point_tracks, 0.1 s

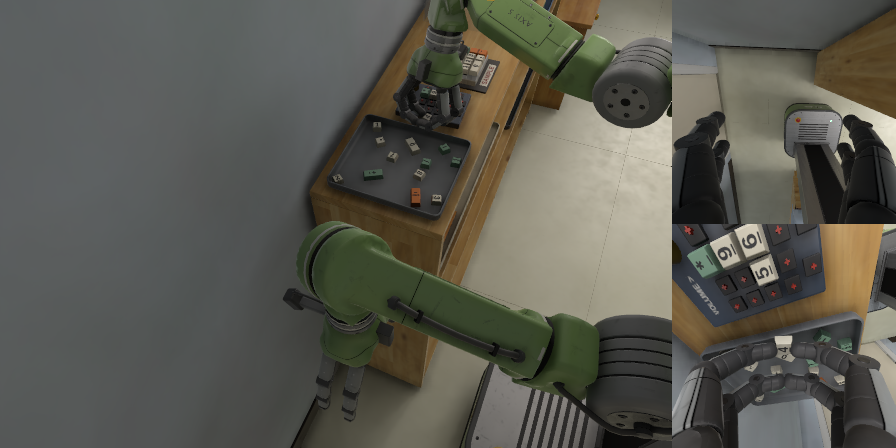R 161 -189 966, -11 75 65, 75 49 -43, 12, tips 18 -14 131, 18 14 131, -18 6 130, -18 -7 130. L 32 183 706, 10 56 82, 43 -77 48, 126, tips 18 74 147, 18 -74 147, -18 -74 147, -18 74 147. Base. Camera 749, -9 -56 -82
0: (436.1, 62.2, 0.888)
1: (413.7, 119.4, 0.973)
2: (427.6, 126.4, 0.959)
3: (0.018, -0.014, 0.131)
4: (0.018, 0.014, 0.131)
5: (-0.018, 0.006, 0.130)
6: (-0.018, -0.007, 0.130)
10: (352.7, 320.3, 0.608)
11: (378.9, 310.7, 0.741)
12: (336.0, 405.6, 0.672)
13: (0.018, 0.074, 0.147)
14: (0.018, -0.074, 0.147)
15: (-0.018, -0.074, 0.147)
16: (-0.018, 0.074, 0.147)
base: (0.000, 0.000, 0.000)

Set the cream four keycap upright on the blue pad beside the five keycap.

0: (443.1, 49.4, 0.903)
1: (426.3, 110.0, 0.982)
2: (436.1, 112.9, 0.975)
3: (0.018, -0.010, 0.129)
4: (0.018, 0.009, 0.129)
5: (-0.018, 0.003, 0.129)
6: (-0.018, -0.004, 0.129)
